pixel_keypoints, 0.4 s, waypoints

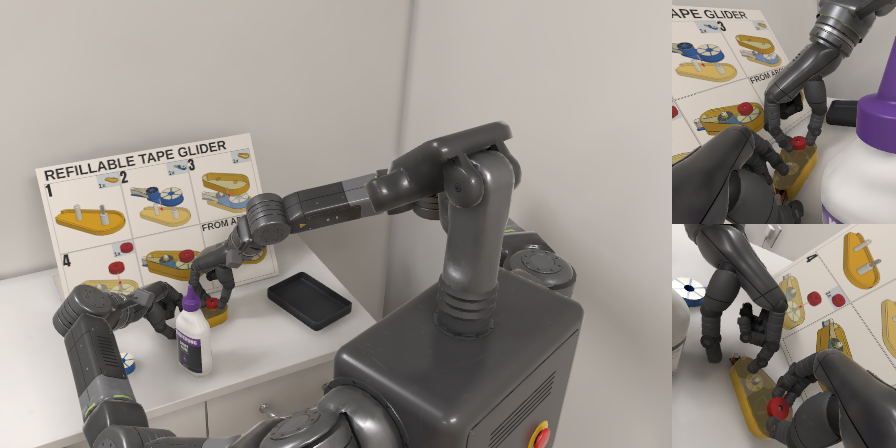R -232 145 1412, -5 86 51, -95 -20 24, 18, tips 16 31 125, 24 64 126, 7 63 125, -10 41 57, -22 41 51. L -280 183 1360, 51 62 59, -9 73 -68, 18, tips 15 -23 124, 15 -70 126, 6 -44 74, -10 -40 66, -21 -39 60. Camera 894, 5 -86 -51

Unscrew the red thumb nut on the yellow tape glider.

R375534501389616502367611499t500499500i500501500m500501500r500499501l500500500 L304596503345664503349643501t500500500i500503500m500500499r500500499l500500500
